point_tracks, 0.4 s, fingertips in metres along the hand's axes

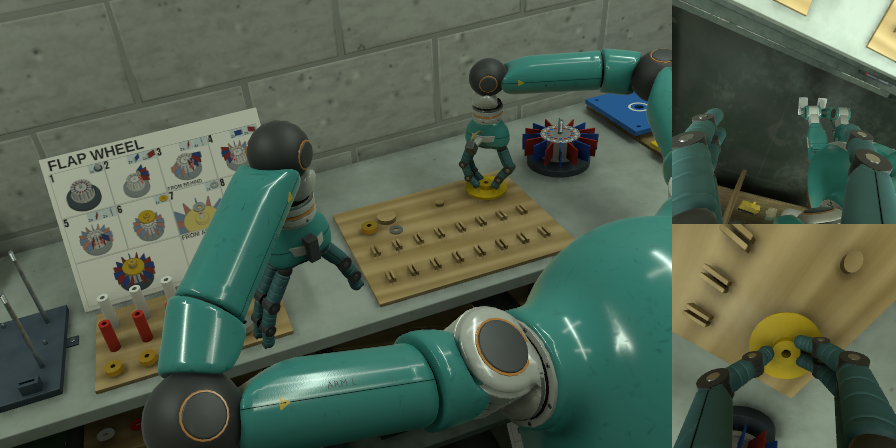R 322 -93 1360, 13 81 57, -83 -23 51, 22, tips 0 -19 145, 12 19 146, -12 20 146. L -34 110 851, 13 81 57, 81 -42 41, 126, tips 0 75 145, 12 -74 147, -12 -74 147. Base. Camera 777, -13 -81 -57
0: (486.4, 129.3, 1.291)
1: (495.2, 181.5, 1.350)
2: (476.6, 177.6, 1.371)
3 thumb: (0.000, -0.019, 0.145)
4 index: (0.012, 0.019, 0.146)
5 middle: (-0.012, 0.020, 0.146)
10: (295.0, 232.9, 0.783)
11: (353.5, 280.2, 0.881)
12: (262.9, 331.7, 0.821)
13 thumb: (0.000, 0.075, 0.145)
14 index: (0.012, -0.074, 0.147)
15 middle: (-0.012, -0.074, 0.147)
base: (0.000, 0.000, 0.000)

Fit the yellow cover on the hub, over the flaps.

0: (490.7, 100.2, 1.260)
1: (495.2, 155.2, 1.320)
2: (484.9, 151.1, 1.338)
3 thumb: (0.000, -0.005, 0.140)
4 index: (0.012, 0.007, 0.142)
5 middle: (-0.012, 0.009, 0.143)
10: (294.8, 232.9, 0.782)
11: (353.4, 280.2, 0.881)
12: (262.7, 331.8, 0.821)
